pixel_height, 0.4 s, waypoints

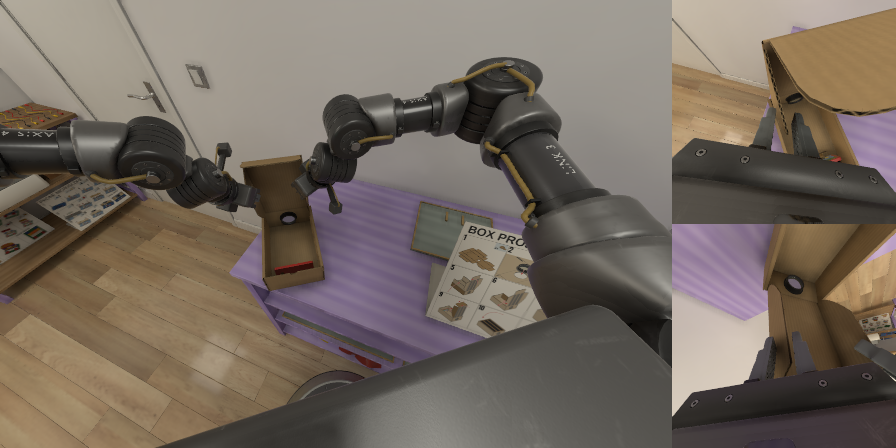R -85 415 486, -39 75 54, -72 13 -68, 24. L -232 416 450, 8 75 66, 95 13 -27, 23. Base. Head -15 50. Camera 679, 0 77 64, 100 0 0

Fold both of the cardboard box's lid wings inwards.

R309207225526486494499 L254217225520513517499 B500500500
